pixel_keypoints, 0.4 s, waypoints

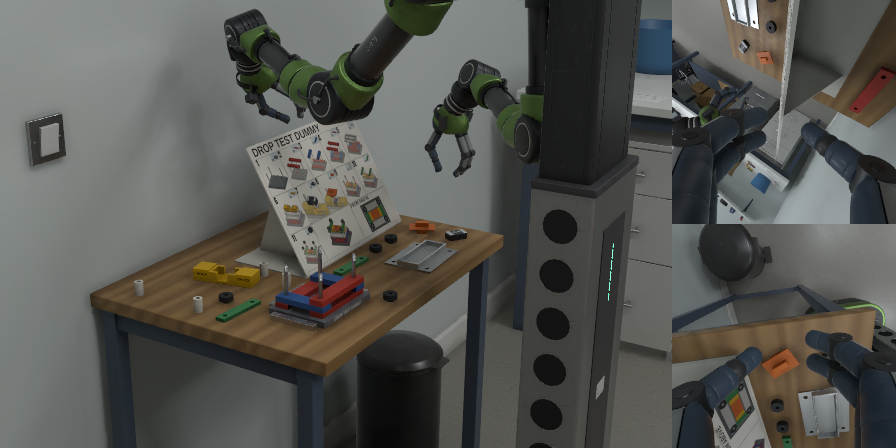R 270 -135 2490, 0 94 33, 82 19 -54, 38, tips 0 -28 145, 12 27 146, -12 27 146. L -99 -250 2343, 64 62 46, -74 32 59, 29, tips 0 24 146, 12 -23 147, -12 -23 147. Base. Camera 848, 0 -94 -34

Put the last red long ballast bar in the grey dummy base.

R613342500601412499620418501t500501500i500500500m500500500 L429305501459362499469353503t500493498i500505499m500505499 B500500499
